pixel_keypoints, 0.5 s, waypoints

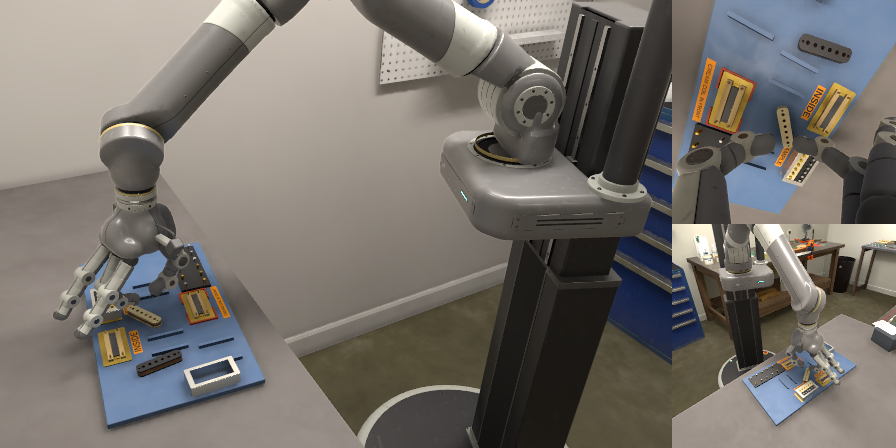R -319 123 1013, -8 88 47, -67 29 -68, 20, tips 0 -23 158, 30 122 159, 0 20 160, -30 124 157. Base. Camera 1566, 4 -86 -51

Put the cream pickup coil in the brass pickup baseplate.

R301525505315611504298626504t500500500i500503497m500500500r500500500 B500500500
